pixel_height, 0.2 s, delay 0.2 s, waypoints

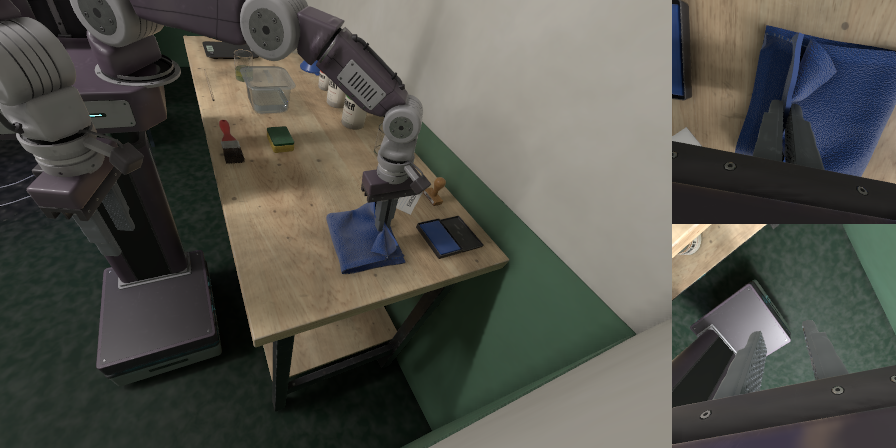R -284 421 317, 0 100 0, 2 0 -100, 40. L 189 515 492, 12 99 -3, -96 11 -27, 6. Camera 574, 11 73 67, 99 -15 0

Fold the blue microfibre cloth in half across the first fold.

R115234153 L383227045500500497499
